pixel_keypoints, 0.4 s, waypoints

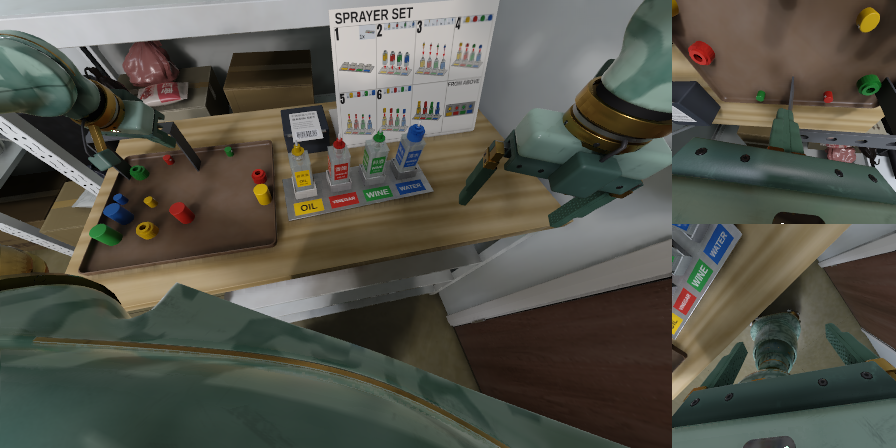R 244 -25 311, 0 51 86, 95 27 -16, 110. L -365 -179 486, 6 2 100, -99 -9 7, 0. Base. Head 18 60. Camera 458, 0 -50 -87

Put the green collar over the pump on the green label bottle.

R760360501625454501725490500 L227378583281398559292396564 B500500500
